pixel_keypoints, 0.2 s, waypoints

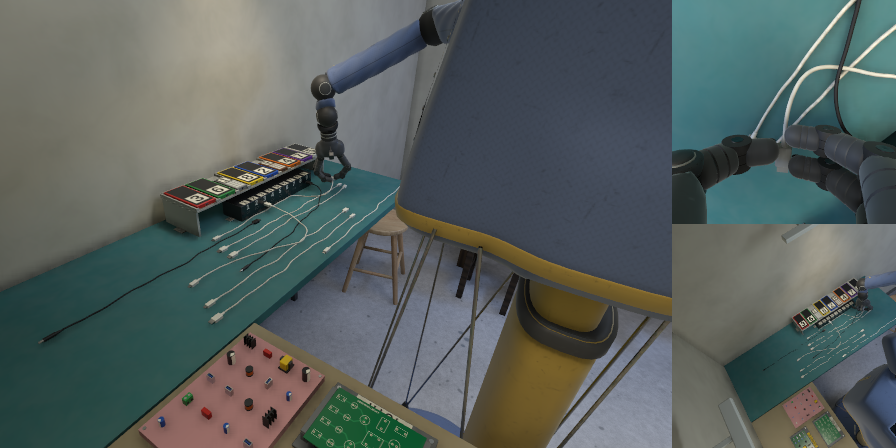R -14 -180 1491, 7 79 61, -100 8 1, 6, tips 0 -16 159, 15 10 161, -15 15 161. Base. Camera 629, 5 -87 -49

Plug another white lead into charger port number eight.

R492393485496433488492434486t500512493i500490494m500488494 B500499500
